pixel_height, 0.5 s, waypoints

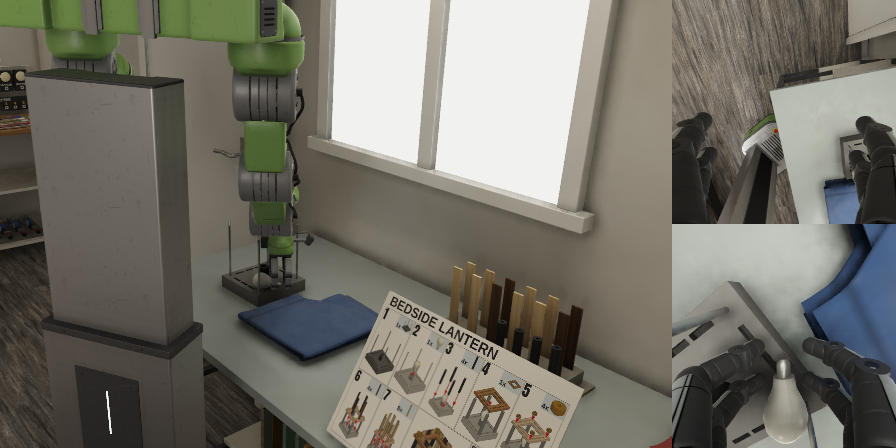R -126 775 1654, 0 100 0, 15 0 -99, 34, tips 18 -25 147, 18 25 147, -18 25 147, -18 -25 147. L -573 487 1777, 1 100 0, 87 0 49, 126, tips 18 74 147, 18 -74 147, -18 -74 147, -18 74 147. Base. Camera 826, 1 34 94, 100 -4 0

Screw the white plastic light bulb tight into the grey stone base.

R279281051500499500489t500505500i500494500m500495500r500505500 L122162339
